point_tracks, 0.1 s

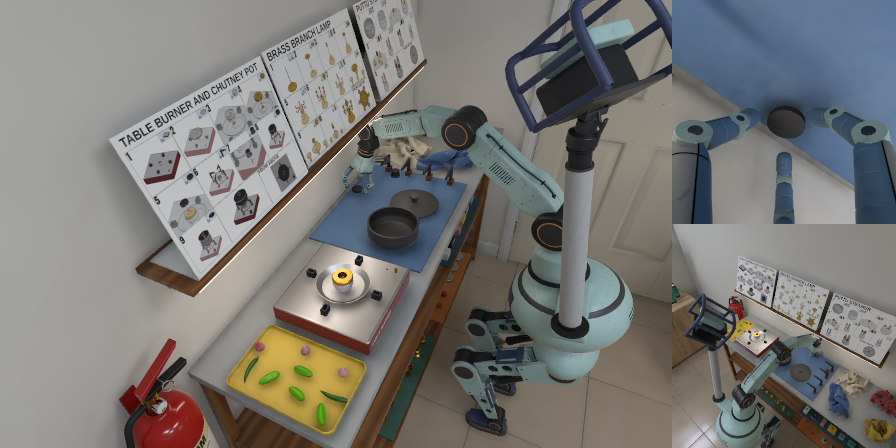R 82 -149 1667, -15 69 71, -32 64 -70, 56, tips 0 -36 147, 31 18 147, -31 18 147. Base. Camera 1791, -7 -78 -62
0: (362.7, 158.8, 1.581)
1: (359.3, 178.1, 1.693)
2: (353.6, 189.7, 1.640)
3: (0.000, -0.036, 0.147)
4: (0.031, 0.018, 0.147)
5: (-0.031, 0.018, 0.147)
base: (0.000, 0.000, 0.000)

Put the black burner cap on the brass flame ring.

0: (359.1, 158.2, 1.588)
1: (359.0, 178.8, 1.696)
2: (353.4, 190.2, 1.642)
3: (0.000, -0.036, 0.146)
